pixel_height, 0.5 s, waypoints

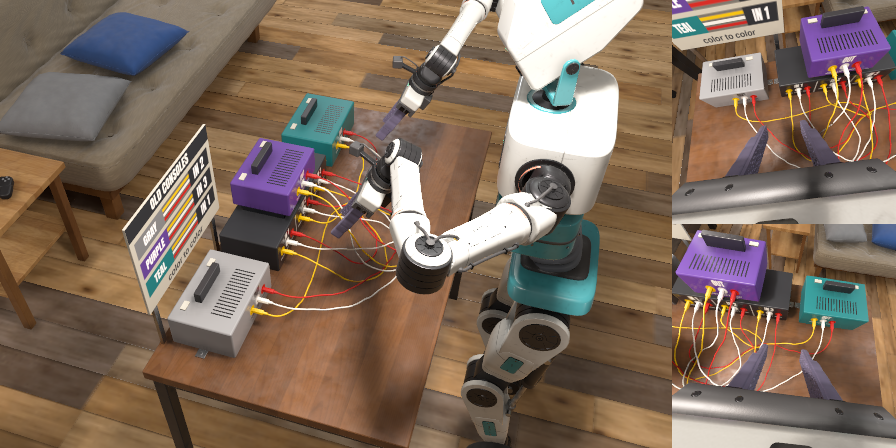R 124 1116 1513, -47 87 15, 31 0 95, 60. L 8 1116 1151, -48 86 16, 31 0 95, 60. Base. Camera 1343, 0 70 72, 100 1 0

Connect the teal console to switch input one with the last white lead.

done
